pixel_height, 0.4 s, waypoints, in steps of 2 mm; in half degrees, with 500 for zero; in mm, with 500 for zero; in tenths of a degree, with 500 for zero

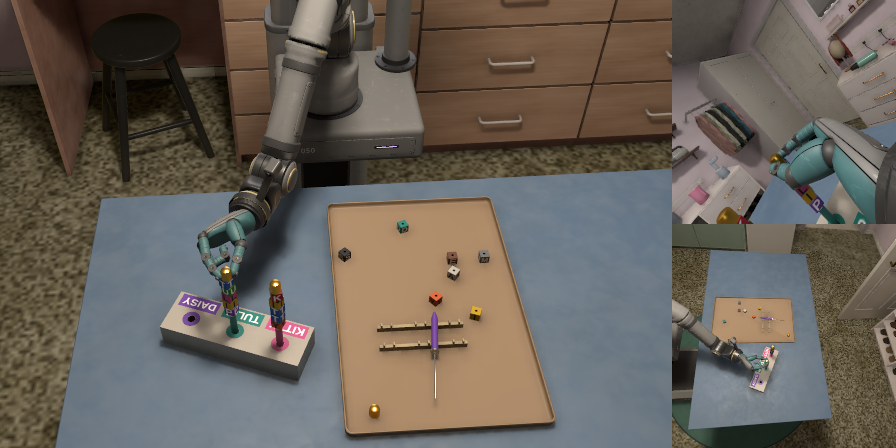R -151 839 731, 26 4 -96, -96 0 -26, 1, tips 13 32 103, 13 52 106, 6 38 52. Base. Camera 1852, 0 71 70, 100 0 0

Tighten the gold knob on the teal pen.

R227270507500509500499t505528485i507467481m500499501 B500500500
